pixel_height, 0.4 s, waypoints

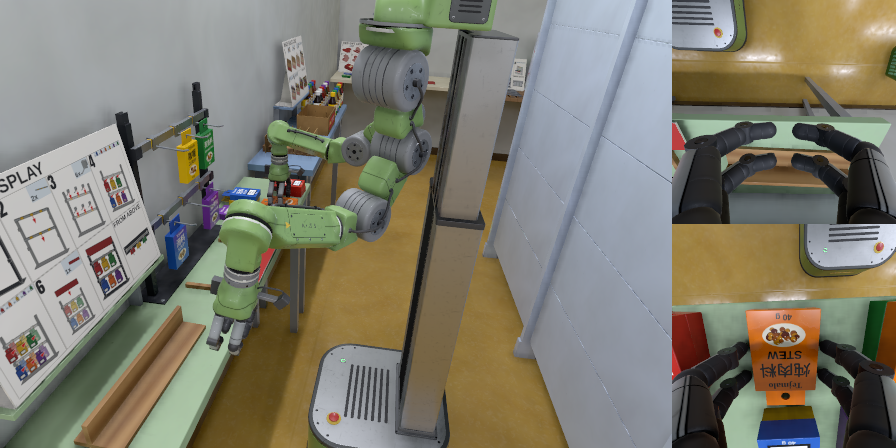R -168 677 1446, 0 100 0, -15 1 -99, 80, tips 19 -48 147, 18 48 147, -18 48 147, -18 -47 147. L -164 585 622, -17 99 2, -14 0 -99, 15, tips 18 15 130, 18 -15 131, -18 -15 131, -18 16 131. Base. Camera 698, 3 47 88, 100 -6 0

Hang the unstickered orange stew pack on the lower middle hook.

R279200019500501500487t500505500i500491500m500495500r500505500 L230340112500500500499t500500500i500500500m500500500r500500500 B500500500
